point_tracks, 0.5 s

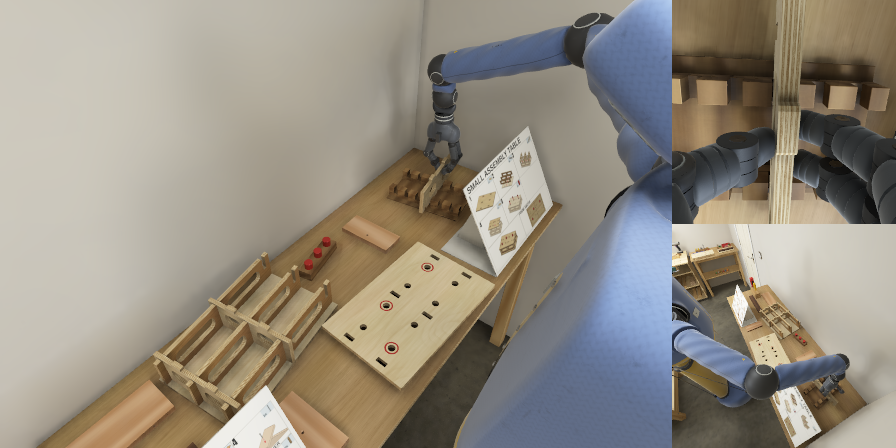R 371 -201 1641, 11 77 63, 84 27 -48, 6, tips 0 -15 176, 15 13 178, -15 13 178. Base. Camera 1083, -5 -74 -67
0: (442.4, 135.0, 1.565)
1: (437.9, 164.6, 1.647)
2: (444.8, 166.1, 1.635)
3: (0.000, -0.015, 0.176)
4: (0.015, 0.013, 0.178)
5: (-0.015, 0.013, 0.178)
base: (0.000, 0.000, 0.000)

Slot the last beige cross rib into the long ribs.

0: (440.5, 112.6, 1.489)
1: (436.5, 145.1, 1.569)
2: (442.0, 146.4, 1.559)
3: (0.000, 0.010, 0.163)
4: (0.015, -0.007, 0.168)
5: (-0.015, -0.006, 0.169)
